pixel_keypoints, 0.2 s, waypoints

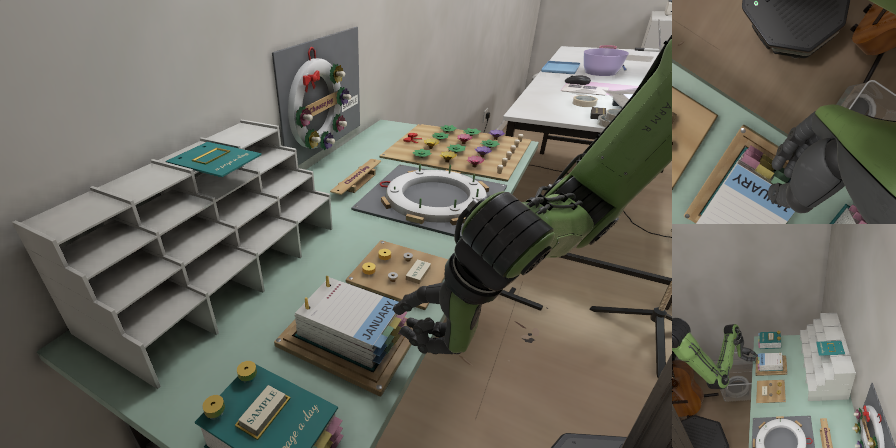R 100 132 605, -68 21 70, 49 84 22, 15, tips 15 32 124, 24 62 125, 6 62 125, -10 40 66. Base. Camera 518, -5 -85 -53

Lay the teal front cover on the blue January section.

R658608489568607477577635477t500499499i500500500m500500500r500501499
